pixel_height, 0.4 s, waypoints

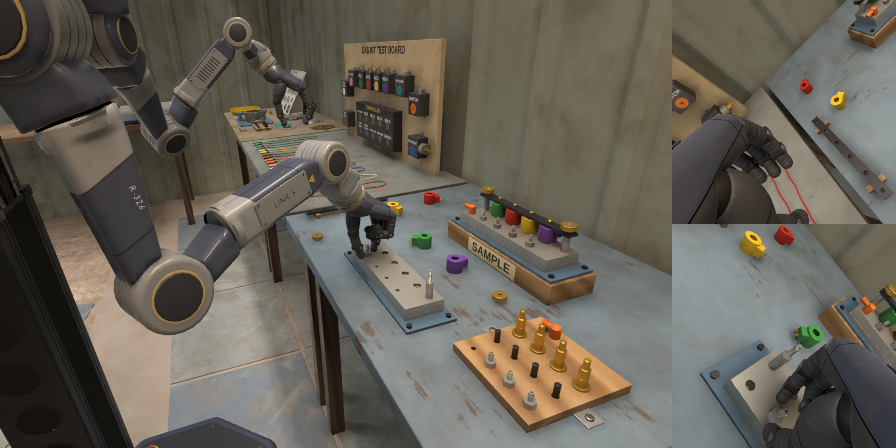R 42 377 714, 0 100 0, 74 0 67, 10, tips 15 29 124, 15 65 125, 6 42 71, -10 40 63, -22 39 57. L -116 174 1055, 0 100 0, -99 0 -15, 39, tips 15 -20 124, 21 -75 125, 4 -74 125, -12 -75 122, -27 -77 109. Base. Camera 425, -2 41 91, 100 5 0

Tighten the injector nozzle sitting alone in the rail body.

R366248047500400501499t500500500i500500500m500501502r500500503l500500503 L294119251499499500500t500500500i500500500m500500500l500500500 B500500500
